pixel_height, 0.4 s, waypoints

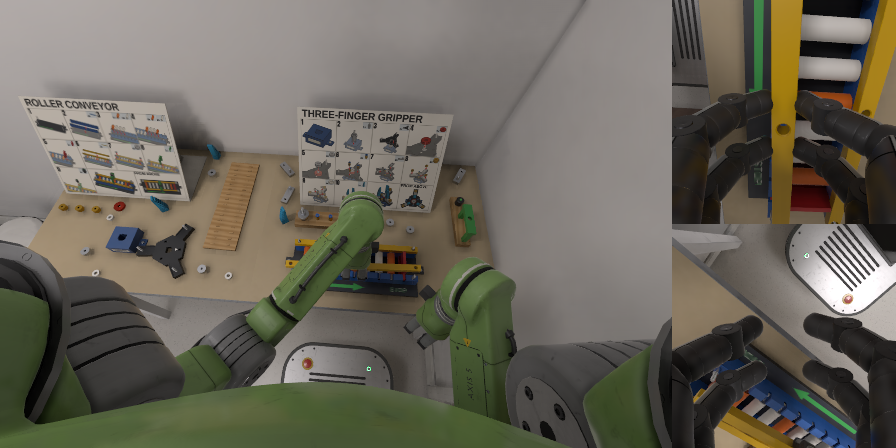R 194 647 106, 0 100 0, -77 0 -64, 26, tips 18 -21 146, 18 21 147, -18 21 146, -18 -21 146. L 43 703 257, -1 100 1, 4 -1 100, 10, tips 18 13 146, 18 -13 146, -18 -13 146, -18 13 146. Base. Camera 809, 0 88 47, 100 0 0

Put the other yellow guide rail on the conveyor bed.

R426322161500500500499t500500500i500500500m500499500r500501500 L354266097500504499490t500483492i500524488m500524488r500477487 B500500500
